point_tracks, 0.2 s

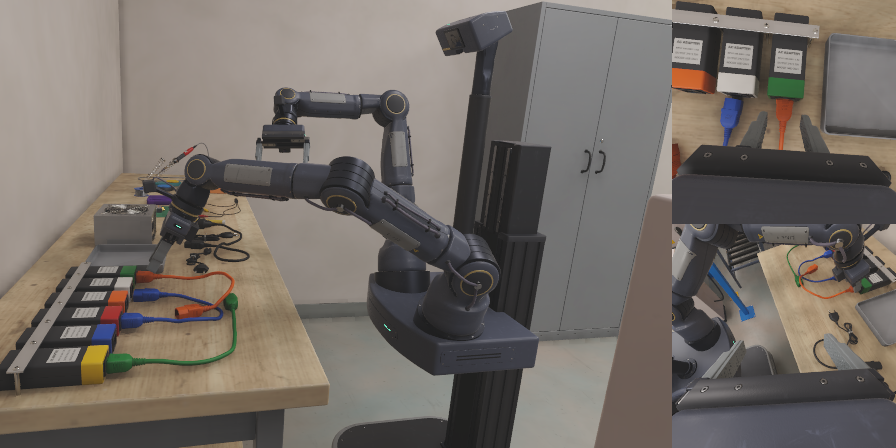R -140 -156 1310, 0 83 -55, -100 0 0, 110. L -389 82 1086, -51 85 8, -26 -24 94, 45. Camera 411, 7 -97 -23
0: (283.3, 129.1, 1.377)
1: (306.0, 162.9, 1.310)
2: (255.8, 163.0, 1.310)
10: (181.0, 213.3, 1.076)
11: (154.8, 256.4, 1.116)
12: (152.4, 266.0, 1.055)

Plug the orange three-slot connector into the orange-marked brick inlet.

0: (283.3, 129.2, 1.376)
1: (305.9, 162.9, 1.310)
2: (255.7, 163.0, 1.310)
10: (175.6, 222.4, 1.077)
11: (149.6, 265.2, 1.117)
12: (146.9, 275.3, 1.056)
